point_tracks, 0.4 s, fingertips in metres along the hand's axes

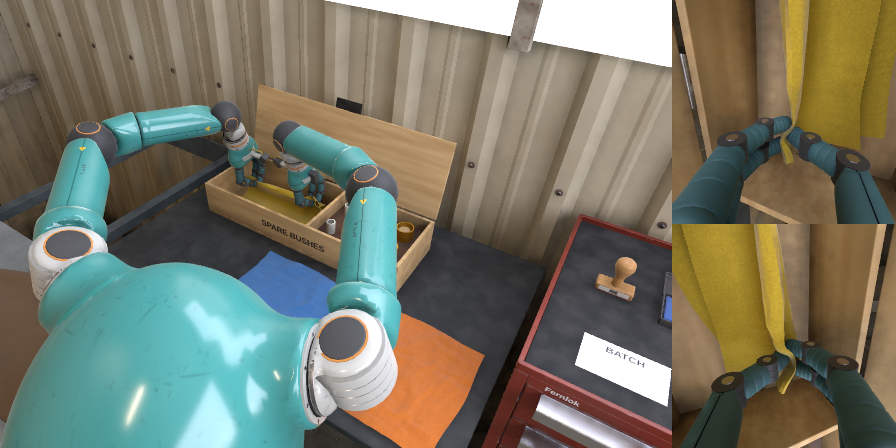R -64 -59 1254, 16 56 81, 52 -75 41, 0, tips 0 -3 145, 12 8 148, -12 15 144. L -221 -122 1330, 16 56 82, -52 75 -41, 0, tips 0 11 144, 12 -1 146, -12 -3 144. Base. Camera 789, 2 -78 -62
0: (299.8, 169.9, 1.156)
1: (308.1, 203.0, 1.250)
2: (312.2, 197.4, 1.258)
3 thumb: (0.000, -0.003, 0.145)
4 index: (0.012, 0.008, 0.148)
5 middle: (-0.012, 0.015, 0.144)
10: (240.4, 148.6, 1.232)
11: (252.2, 181.1, 1.326)
12: (256.5, 175.9, 1.334)
13 thumb: (0.000, 0.011, 0.144)
14 index: (0.012, -0.001, 0.146)
15 middle: (-0.012, -0.003, 0.144)
base: (0.000, 0.000, 0.000)

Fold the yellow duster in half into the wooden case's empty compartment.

0: (301.4, 172.9, 1.170)
1: (309.8, 205.2, 1.263)
2: (313.9, 199.6, 1.271)
3 thumb: (0.000, 0.009, 0.138)
4 index: (0.012, -0.008, 0.141)
5 middle: (-0.012, 0.012, 0.144)
10: (242.5, 151.7, 1.244)
11: (254.4, 183.1, 1.339)
12: (258.6, 177.9, 1.347)
13 thumb: (0.000, 0.002, 0.141)
14 index: (0.012, 0.010, 0.141)
15 middle: (-0.012, 0.002, 0.142)
